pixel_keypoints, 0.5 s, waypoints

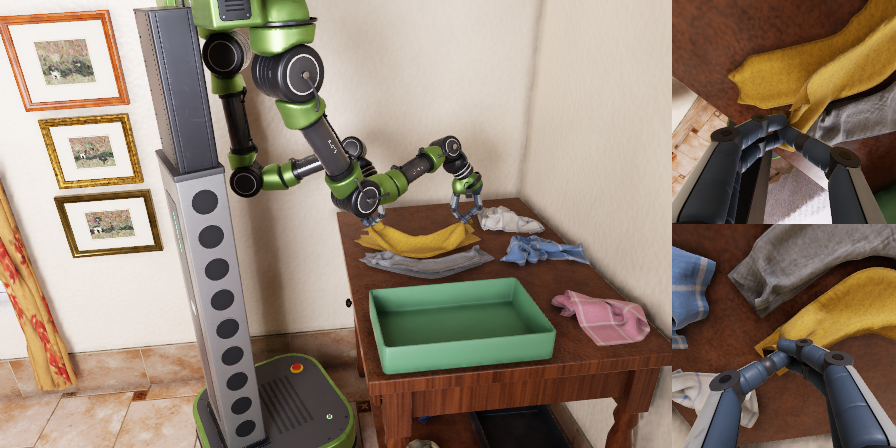R 401 -17 1569, 6 90 43, -100 2 8, 0, tips 0 -1 139, 12 1 142, -12 7 144. L 113 -4 1577, 5 90 43, 68 28 -68, 0, tips 0 3 139, 12 -5 143, -12 -7 144. Base. Camera 1542, -5 -90 -43

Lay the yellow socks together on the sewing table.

R625449537626501536621501536t500516490i500486492m500480490 L534456536537509535533506535t500484490i500515492m500518492 B500500500
